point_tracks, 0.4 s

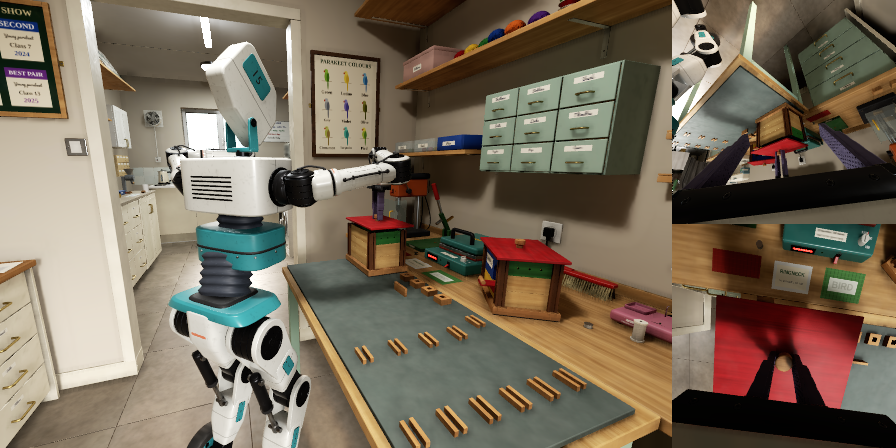R 178 -31 1281, 0 98 19, 34 18 -92, 29. L -236 -140 1425, 71 70 -4, 24 -19 95, 128. Base. Camera 1240, 0 -98 -20
0: (377.4, 187.6, 1.258)
1: (374.0, 214.9, 1.304)
2: (379.4, 216.7, 1.259)
10: (267.5, 175.9, 1.430)
11: (291.2, 192.1, 1.496)
12: (278.8, 195.1, 1.355)
base: (0.000, 0.000, 0.000)

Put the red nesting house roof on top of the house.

0: (375.3, 187.8, 1.274)
1: (373.5, 215.3, 1.307)
2: (375.7, 216.0, 1.289)
10: (267.5, 175.8, 1.429)
11: (291.1, 192.0, 1.495)
12: (278.7, 195.0, 1.354)
base: (0.000, 0.000, -0.001)
